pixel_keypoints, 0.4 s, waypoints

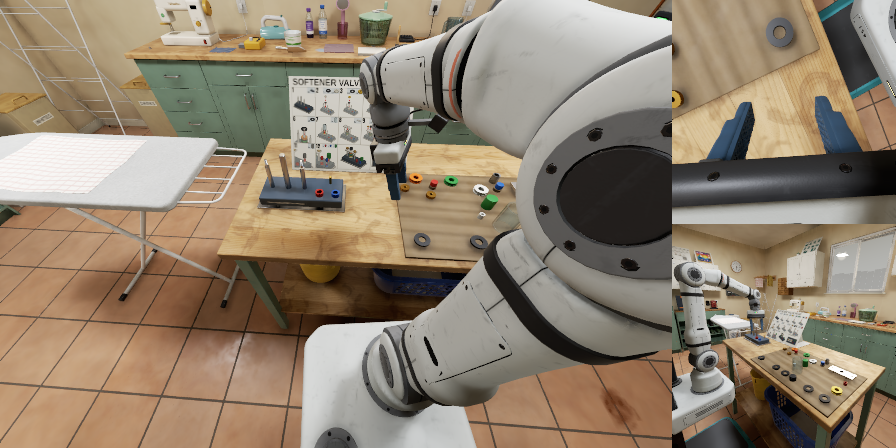R 145 -88 518, 29 69 66, -40 71 -57, 53. Base. Camera 527, 0 -63 -77

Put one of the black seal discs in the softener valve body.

R571414532577453541584486537 B500500500
